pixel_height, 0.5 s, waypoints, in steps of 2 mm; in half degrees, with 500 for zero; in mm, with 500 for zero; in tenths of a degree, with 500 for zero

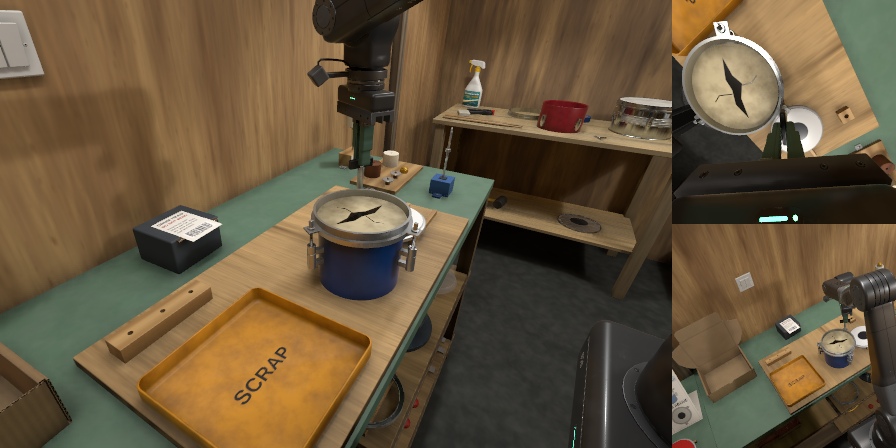R 52 217 635, 1 100 0, -49 0 87, 7. Base. Camera 1230, 1 49 87, 100 -2 0

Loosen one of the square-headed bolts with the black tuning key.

R360156507500366501493 B501501500
